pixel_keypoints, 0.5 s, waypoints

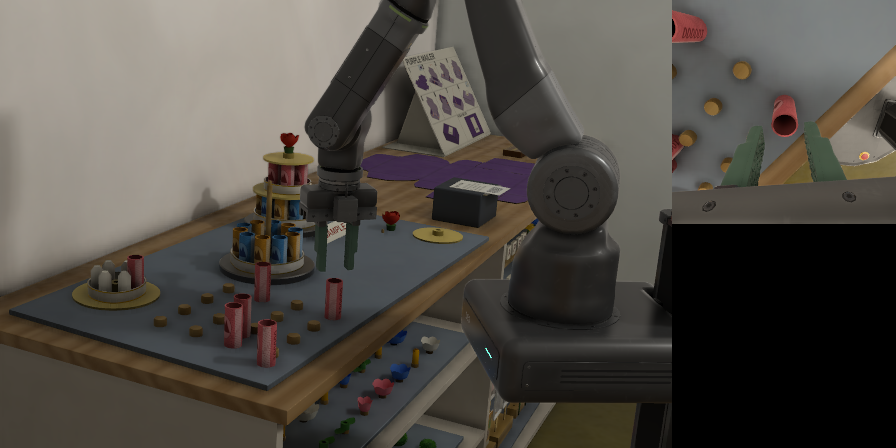R -1 59 1560, -5 96 28, 95 -4 31, 35. Base. Camera 595, 5 -96 -28

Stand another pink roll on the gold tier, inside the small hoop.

R501470505482581505514579505
